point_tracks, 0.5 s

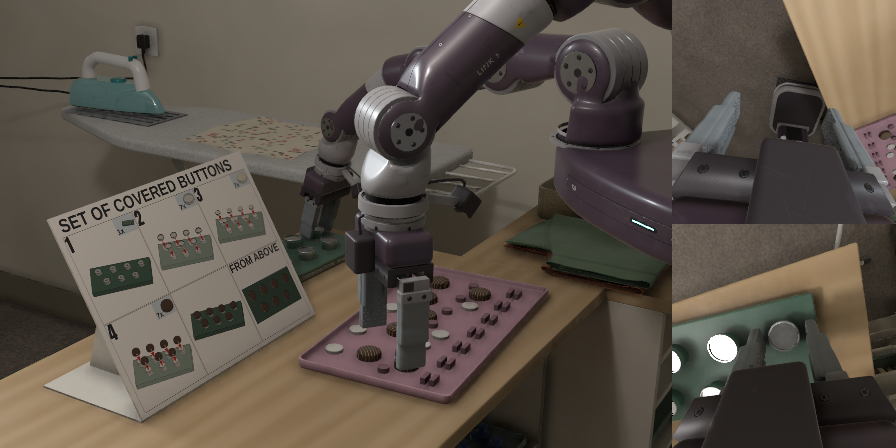R -38 5 2068, -22 85 49, 63 -25 73, 47. L 57 114 1084, 0 94 33, -33 -31 89, 94. Base. Camera 1503, 0 -94 -33
0: (329.1, 172.7, 2.010)
1: (304.6, 230.1, 2.043)
2: (326.6, 221.4, 2.093)
10: (392.2, 224.0, 1.044)
11: (370.6, 312.5, 1.135)
12: (411.8, 357.2, 1.033)
base: (0.000, 0.000, 0.000)

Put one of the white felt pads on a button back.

0: (332.5, 158.5, 1.982)
1: (309.2, 216.8, 2.017)
2: (329.0, 208.7, 2.062)
10: (392.3, 224.1, 1.044)
11: (370.6, 312.6, 1.134)
12: (411.8, 357.4, 1.033)
